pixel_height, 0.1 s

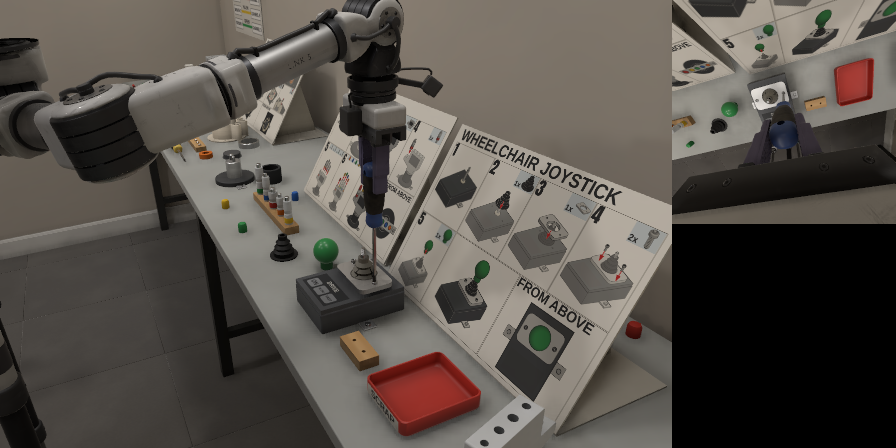R 44 307 786, 0 100 0, 38 0 -93, 31. Base. Camera 541, -2 43 90, 100 4 0

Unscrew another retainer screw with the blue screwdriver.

R374178236501502501491 B500500500
